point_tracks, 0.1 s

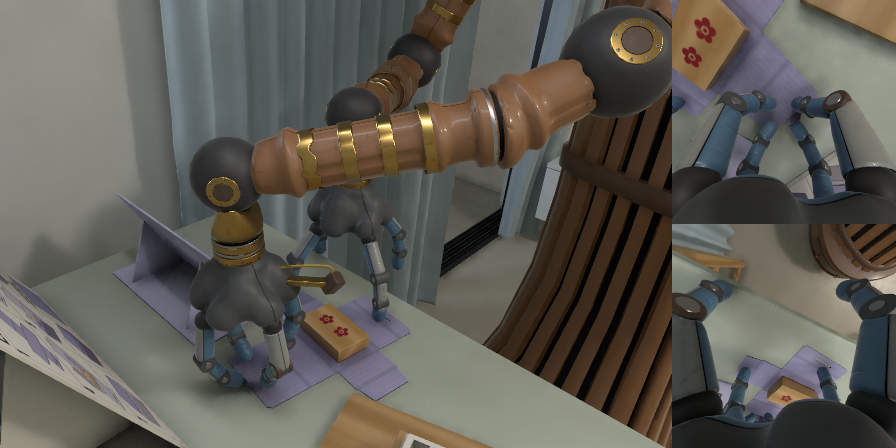R 19 87 950, -3 85 53, 47 48 -74, 180, tips 0 -100 179, 100 0 179, 0 100 179, -101 0 179. L -107 185 755, 3 84 54, 61 41 -67, 38, tips 0 29 179, 29 0 179, 0 -29 178, -31 -1 180. Camera 568, 4 -87 -50
0: (349.1, 213.5, 0.887)
1: (319.4, 244.9, 1.024)
2: (377.6, 310.2, 0.875)
3: (0.000, -0.100, 0.179)
4: (0.100, 0.000, 0.179)
5: (0.000, 0.100, 0.179)
6: (-0.101, 0.000, 0.179)
10: (244.7, 291.9, 0.691)
11: (266.4, 374.7, 0.736)
12: (243.9, 349.7, 0.775)
13: (0.000, 0.029, 0.179)
14: (0.029, 0.000, 0.179)
15: (0.000, -0.029, 0.178)
16: (-0.031, -0.001, 0.180)

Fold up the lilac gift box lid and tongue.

0: (347.7, 222.1, 0.889)
1: (321.7, 249.6, 1.026)
2: (374.6, 314.6, 0.892)
5: (-0.004, 0.096, 0.180)
6: (-0.095, 0.002, 0.181)
10: (249.9, 290.1, 0.695)
11: (271.6, 372.3, 0.740)
12: (249.0, 347.7, 0.779)
14: (0.030, 0.000, 0.180)
15: (0.000, -0.029, 0.179)
16: (-0.028, 0.000, 0.179)
